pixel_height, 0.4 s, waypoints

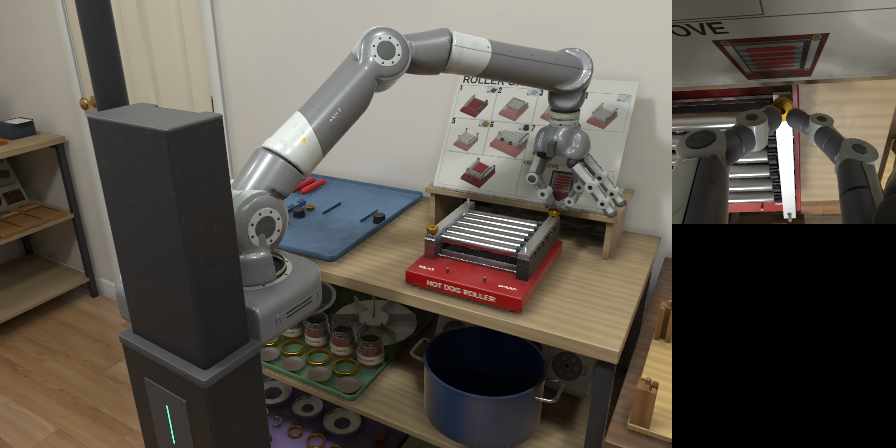R 468 479 1217, 3 100 5, 77 1 -64, 3, tips 0 -14 175, 30 124 157, 0 12 178, -30 124 158. Base. Camera 620, -2 39 92, 100 5 0

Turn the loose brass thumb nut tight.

R555203132501533501501t500499500i500501500m500501500r500500500
